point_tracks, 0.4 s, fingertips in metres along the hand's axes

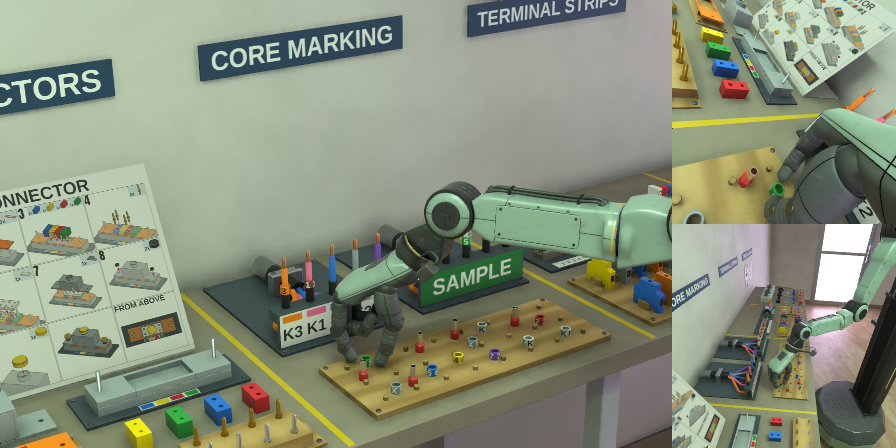R 43 191 1650, 1 94 33, -94 -11 32, 12, tips 20 34 149, 21 78 150, 8 52 90, -13 48 79. Base. Camera 804, -3 -93 -37
0: (364.7, 276.7, 1.611)
1: (374.9, 353.9, 1.645)
2: (354.1, 350.8, 1.655)
3 thumb: (0.020, 0.034, 0.149)
4 index: (0.021, 0.078, 0.150)
5 middle: (0.008, 0.052, 0.090)
6 ring: (-0.013, 0.048, 0.079)
base: (0.000, 0.000, 0.000)

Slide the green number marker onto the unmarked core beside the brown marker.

0: (364.9, 277.4, 1.611)
1: (372.2, 354.2, 1.647)
2: (357.0, 351.9, 1.654)
3 thumb: (0.020, 0.040, 0.149)
4 index: (0.022, 0.072, 0.150)
6 ring: (-0.013, 0.049, 0.079)
